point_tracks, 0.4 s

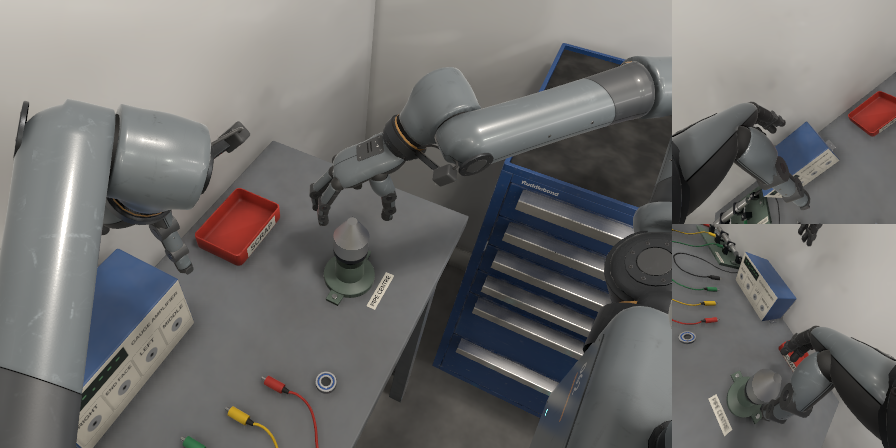R 29 -17 809, -2 64 77, -100 -1 -2, 80, tips 17 -1 123, 28 95 125, 6 95 125, -13 40 67. L -220 19 611, -1 64 77, 85 42 -33, 96, tips 17 13 122, 29 -106 123, 6 -107 125, -18 -107 121. Base. Camera 1633, 1 -64 -77
0: (358.7, 153.4, 0.717)
1: (386.8, 212.0, 0.810)
2: (321.5, 211.4, 0.808)
3: (0.017, -0.001, 0.123)
4: (0.028, 0.095, 0.125)
5: (0.006, 0.095, 0.125)
6: (-0.013, 0.040, 0.067)
10: (111.3, 163.7, 0.519)
11: (181.3, 261.6, 0.592)
12: (108.1, 218.4, 0.630)
13: (0.017, 0.013, 0.122)
14: (0.029, -0.106, 0.123)
15: (0.006, -0.107, 0.125)
16: (-0.018, -0.107, 0.121)
base: (0.000, 0.000, 0.000)

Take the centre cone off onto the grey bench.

0: (356.8, 171.5, 0.742)
1: (377.4, 226.3, 0.835)
2: (327.9, 225.8, 0.834)
3: (0.018, 0.021, 0.124)
4: (0.027, 0.083, 0.126)
5: (0.006, 0.085, 0.125)
6: (-0.013, 0.040, 0.065)
10: (111.5, 163.6, 0.519)
11: (181.4, 261.6, 0.592)
12: (108.2, 218.4, 0.630)
